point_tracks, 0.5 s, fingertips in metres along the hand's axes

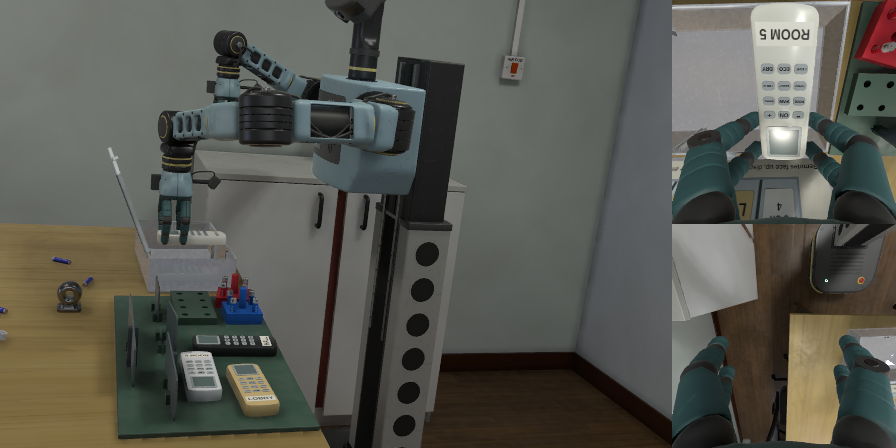R -295 -251 2062, -10 97 23, 29 25 -92, 112, tips 19 -66 131, 19 66 131, -19 66 131, -19 -66 131. L -338 20 1612, -10 97 22, 29 24 -92, 44, tips 19 30 130, 19 -30 131, -19 -30 131, -19 30 131. Base. Camera 525, 10 -97 -23
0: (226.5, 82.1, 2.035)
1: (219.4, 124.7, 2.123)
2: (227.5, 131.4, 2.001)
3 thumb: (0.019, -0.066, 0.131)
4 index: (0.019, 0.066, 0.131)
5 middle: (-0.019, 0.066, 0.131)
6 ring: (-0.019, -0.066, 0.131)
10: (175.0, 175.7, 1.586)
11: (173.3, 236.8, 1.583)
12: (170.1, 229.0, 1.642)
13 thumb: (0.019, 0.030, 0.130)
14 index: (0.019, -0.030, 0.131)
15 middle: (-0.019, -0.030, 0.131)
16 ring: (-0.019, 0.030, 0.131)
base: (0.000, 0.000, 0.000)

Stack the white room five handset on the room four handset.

0: (226.5, 82.1, 2.035)
1: (219.3, 124.7, 2.122)
2: (227.4, 131.4, 2.001)
10: (173.0, 179.3, 1.599)
11: (171.1, 238.9, 1.604)
12: (168.0, 232.7, 1.649)
13 thumb: (0.019, 0.014, 0.126)
14 index: (0.019, -0.003, 0.122)
15 middle: (-0.019, -0.003, 0.122)
16 ring: (-0.019, 0.004, 0.122)
